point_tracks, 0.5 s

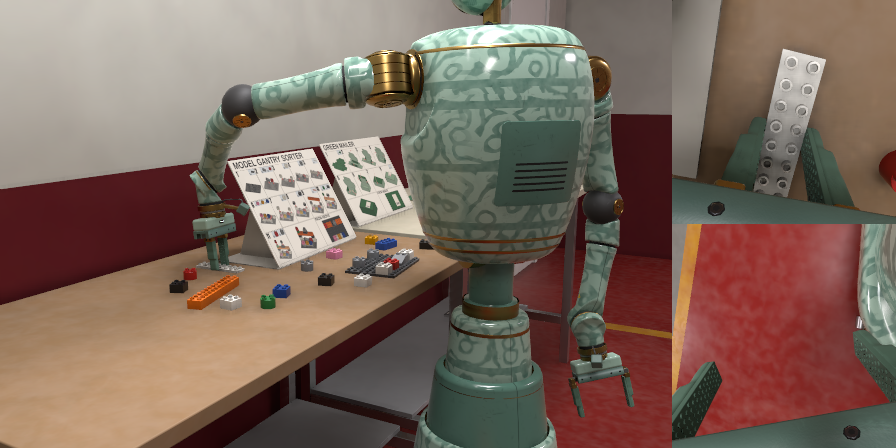R 657 445 1699, 22 98 -2, -98 22 3, 110. L -292 100 1749, 12 99 12, -47 16 -87, 31. Base. Camera 1301, -1 -98 -19
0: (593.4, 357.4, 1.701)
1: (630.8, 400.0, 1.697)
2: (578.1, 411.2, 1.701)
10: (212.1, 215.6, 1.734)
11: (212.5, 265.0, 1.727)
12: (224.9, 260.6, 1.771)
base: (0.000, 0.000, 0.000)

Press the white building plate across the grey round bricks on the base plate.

0: (593.3, 357.4, 1.701)
1: (630.8, 400.0, 1.697)
2: (578.1, 411.2, 1.701)
10: (216.0, 207.4, 1.694)
11: (217.4, 257.5, 1.692)
12: (227.4, 254.3, 1.725)
